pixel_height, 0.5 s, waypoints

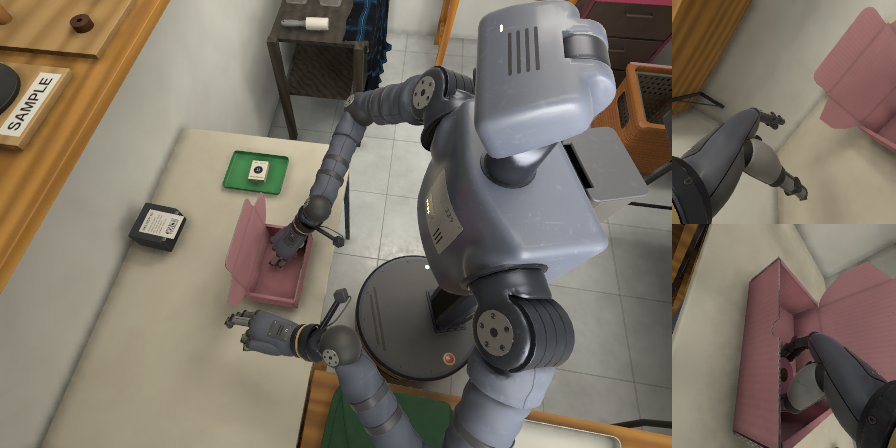R -189 1009 390, -26 94 22, -64 0 -77, 65, tips 15 6 125, 24 86 125, 6 86 125, -10 41 59, -22 40 53. L -196 776 118, -50 87 -6, 81 44 -38, 96, tips 15 12 123, 24 -105 124, 6 -106 125, -9 -40 67, -21 -39 60. Base. Camera 1031, -4 90 43, 100 4 0

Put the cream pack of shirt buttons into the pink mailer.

R285250040500500500501t500499500i500501500m500501500r500499506l501499505 L256332256500500500500t500500500i499500500m500500500r500500500l500500500 B500500500
